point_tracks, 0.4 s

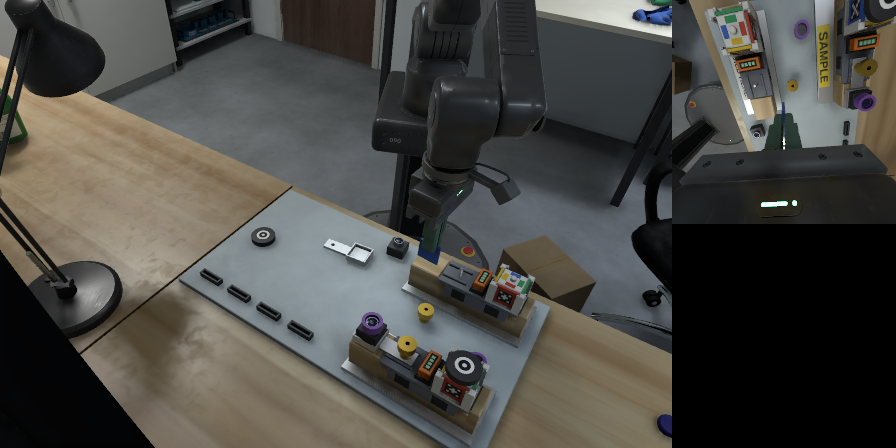R 147 26 749, -2 75 66, -63 51 -59, 3. Base. Camera 1425, 2 -75 -66
0: (444.4, 176.7, 0.669)
1: (434.8, 236.3, 0.756)
2: (427.1, 244.2, 0.742)
base: (0.000, 0.000, 0.000)

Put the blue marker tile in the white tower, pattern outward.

0: (525.8, 176.1, 0.656)
1: (506.6, 236.3, 0.743)
2: (500.4, 245.6, 0.728)
